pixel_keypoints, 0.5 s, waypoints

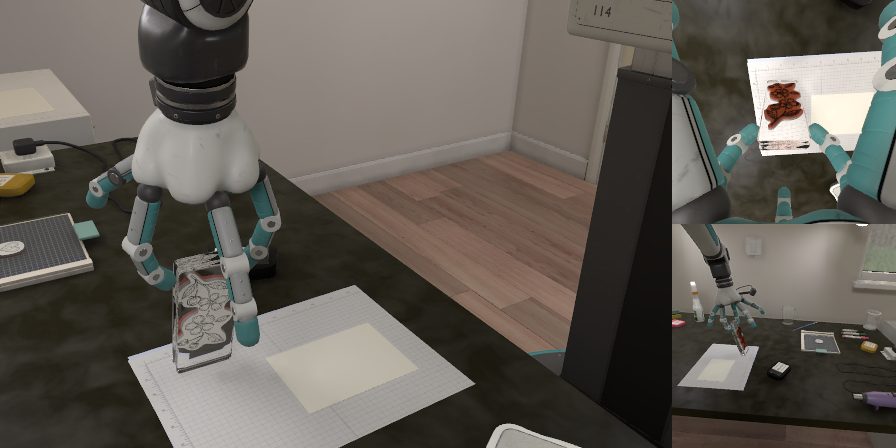R -121 29 595, -10 80 59, 89 34 -31, 158, tips 0 -118 127, 109 -36 131, 22 29 149, -67 92 131, -34 -12 148. Camera 428, 0 -90 -44

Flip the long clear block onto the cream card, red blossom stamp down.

R358333509317466535434584449t500500500i502499498m496496499r499502498l505503499
